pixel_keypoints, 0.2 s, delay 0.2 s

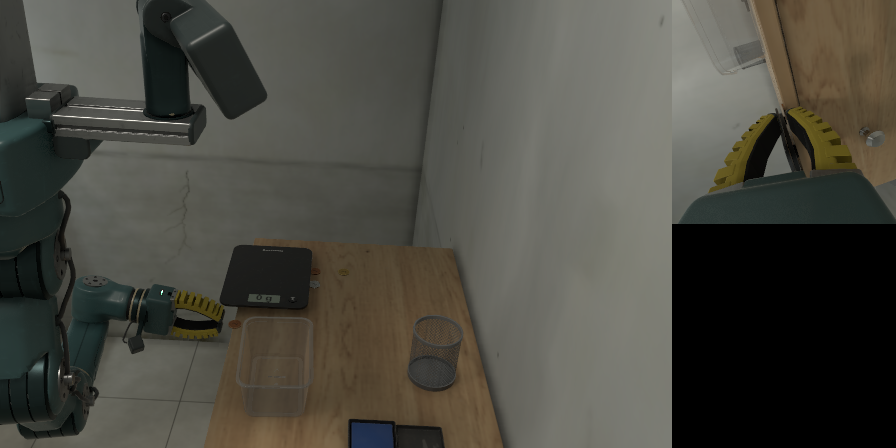R -214 179 1233, 98 20 8, -21 85 48, 11. Base. Camera 775, 5 -87 -49

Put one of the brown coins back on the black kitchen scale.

R318642509383638503384655501
